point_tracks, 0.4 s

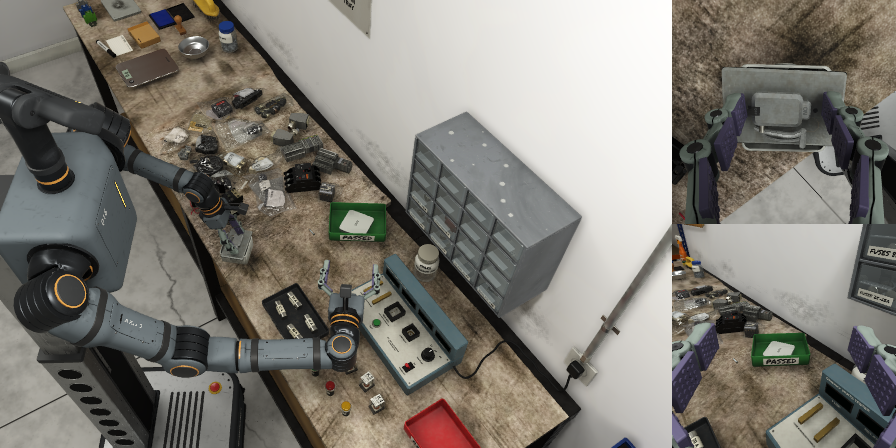R 36 98 1474, 11 -77 63, 99 9 -6, 101. L -290 45 1814, 32 62 72, -13 78 -61, 63. Camera 1524, -1 -61 -79
0: (345.4, 307.9, 1.399)
1: (324.7, 262.1, 1.478)
2: (375.9, 266.8, 1.470)
10: (216.3, 212.5, 1.728)
11: (231.7, 250.0, 1.789)
12: (238.3, 227.3, 1.839)

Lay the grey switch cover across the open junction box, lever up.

10: (216.2, 210.7, 1.721)
11: (231.7, 248.4, 1.783)
12: (238.3, 225.7, 1.833)
